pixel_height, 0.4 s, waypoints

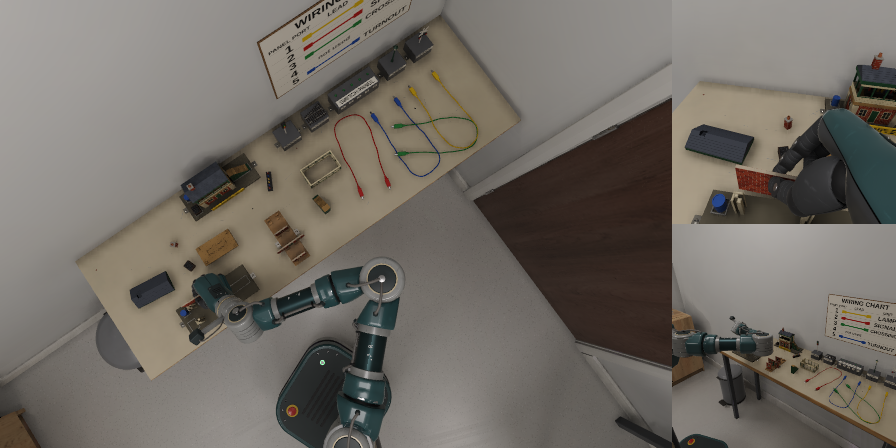R -357 1157 -66, -50 84 -20, -43 -4 90, 0, tips 15 39 124, 16 53 126, 6 45 63, -10 43 56, -22 42 51. Base. Camera 1277, 0 99 10, 100 0 0

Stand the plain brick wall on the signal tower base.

R197297111500501500500t501509497i501490496m500500500r500500500l501499501 B500499500
